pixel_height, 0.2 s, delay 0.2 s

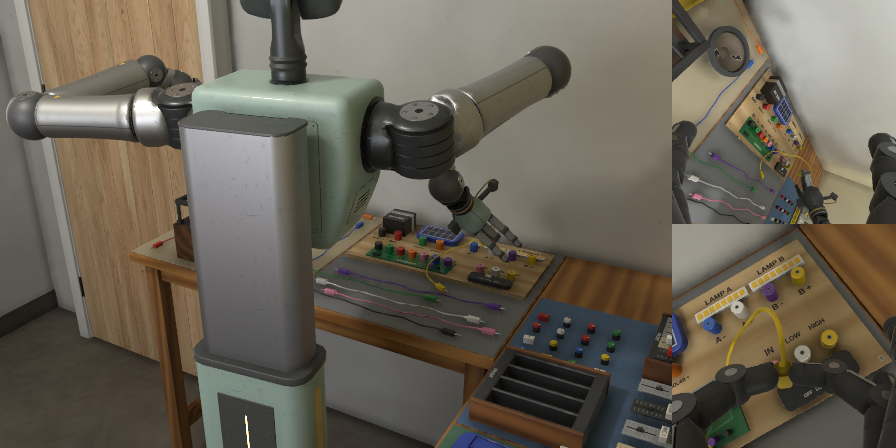R 343 725 1561, 51 73 45, 55 13 -83, 6, tips 0 -13 129, 23 79 145, 0 11 131, -23 77 145. L -219 505 1770, 71 57 42, 57 -81 14, 126, tips 0 76 145, 23 -102 130, 0 -74 147, -23 -102 130. Base. Camera 849, -1 40 92, 100 3 0

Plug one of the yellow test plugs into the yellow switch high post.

R516245100505493469494t500513491i500499500m500480486r500499501 L255127343t500500500i500499500r500499500 B500500500
